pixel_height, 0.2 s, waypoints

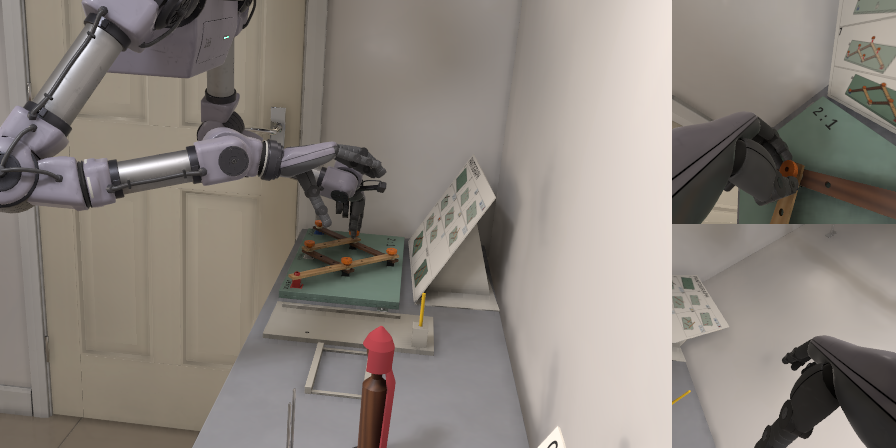R 43 344 1202, 71 71 0, 65 -64 41, 96, tips 15 -12 123, 26 105 124, 5 106 125, -16 106 122, -40 102 103. L 85 623 1850, 0 100 0, -12 0 -99, 19, tips 15 -29 125, 22 -64 125, 5 -62 125, -12 -43 56, -28 -40 51. Base. Camera 690, 2 31 95, 100 -6 0

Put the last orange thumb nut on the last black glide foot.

Ri500500500m500500500r500500500 L353230065500552500485t501489497i500505499m500504499r500500500l500501500 B500500500
